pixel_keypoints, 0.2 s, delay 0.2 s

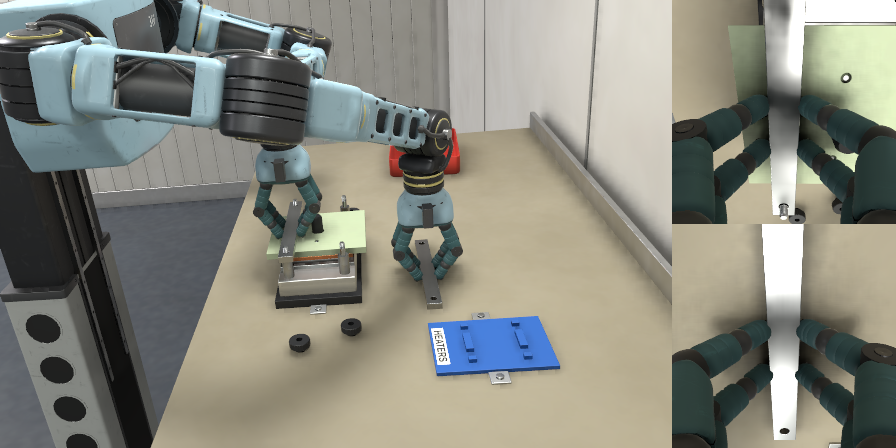R 143 67 1045, 9 90 42, 100 -8 -6, 16, tips 18 -16 130, 19 16 130, -19 16 130, -19 -16 130. L -72 1 1066, 9 90 42, 100 -7 -7, 18, tips 19 17 130, 19 -17 131, -19 -17 131, -19 17 131. Base. Camera 530, -9 -90 -42

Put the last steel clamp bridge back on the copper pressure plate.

R587457500582563500596561501t500515494i500477489m500477489r500523489 L445395501472498500437503501t500510500i500488500m500488500r500511500 B500500500
